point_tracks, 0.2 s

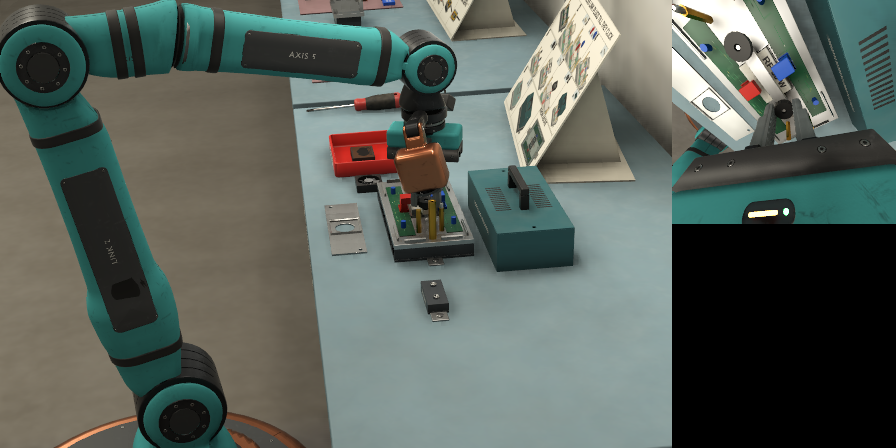R 143 -41 1714, 6 90 43, 97 6 -25, 24. Base. Camera 782, -5 -90 -43
0: (423.5, 126.2, 1.662)
1: (411.4, 196.5, 1.720)
2: (438.7, 198.0, 1.709)
base: (0.000, 0.000, 0.000)

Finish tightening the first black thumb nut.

0: (423.5, 126.2, 1.662)
1: (419.6, 196.0, 1.720)
2: (430.4, 198.6, 1.709)
